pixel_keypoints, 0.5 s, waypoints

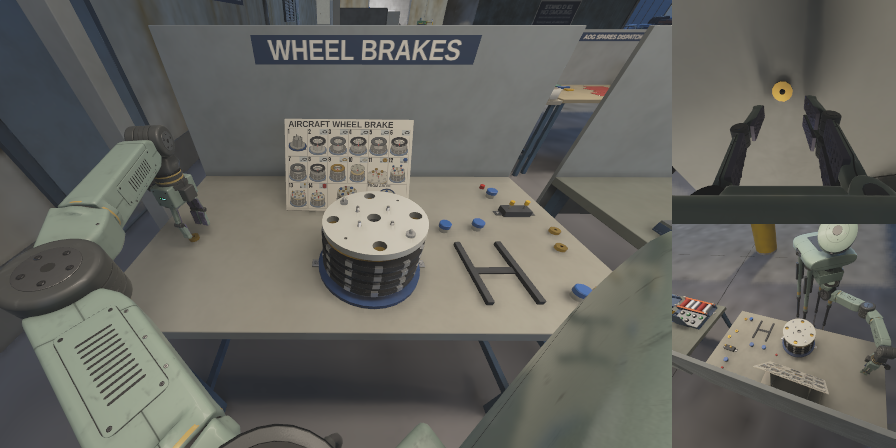R -410 5 692, 1 77 64, 24 -62 74, 50. Base. Head -34 40. Camera 507, 0 -77 -64

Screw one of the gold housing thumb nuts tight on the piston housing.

R337452514347516514362493514 B500500500 E500500
